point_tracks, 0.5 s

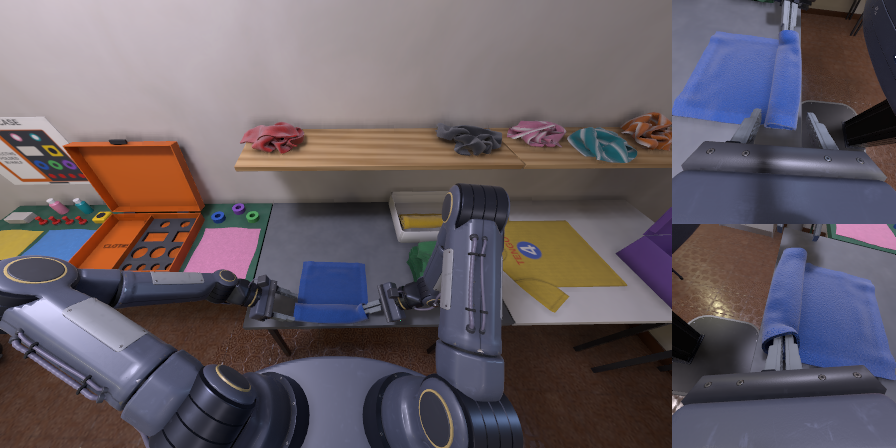R 98 284 745, -78 42 46, -18 -86 48, 4. L -142 264 713, 75 43 49, 1 74 -67, 64. Base. Head 0 48. Camera 773, 0 -67 -74
0: (397.2, 298.8, 0.690)
1: (365.3, 312.3, 0.739)
2: (363.5, 304.9, 0.750)
10: (255.4, 295.7, 0.654)
11: (288.8, 319.6, 0.685)
12: (292.0, 293.4, 0.742)
base: (0.000, 0.000, 0.000)
head: (0.002, 0.837)

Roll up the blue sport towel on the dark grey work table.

0: (397.2, 298.8, 0.690)
1: (365.1, 311.8, 0.740)
2: (363.6, 305.5, 0.750)
10: (257.3, 296.6, 0.660)
11: (290.3, 320.9, 0.690)
12: (293.5, 293.6, 0.749)
head: (0.005, 0.836)
